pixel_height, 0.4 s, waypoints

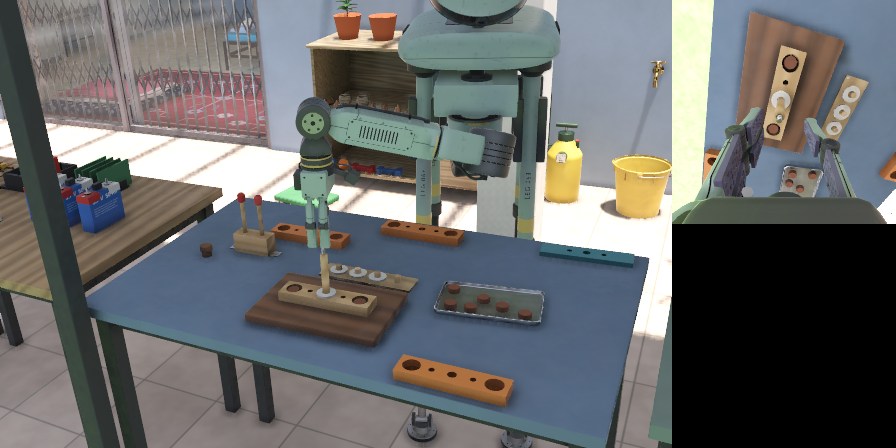R -67 641 1362, 0 100 0, 18 0 98, 50. Base. Camera 826, -2 42 91, 100 6 0

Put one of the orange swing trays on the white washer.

R315210201500507499500 B500500500
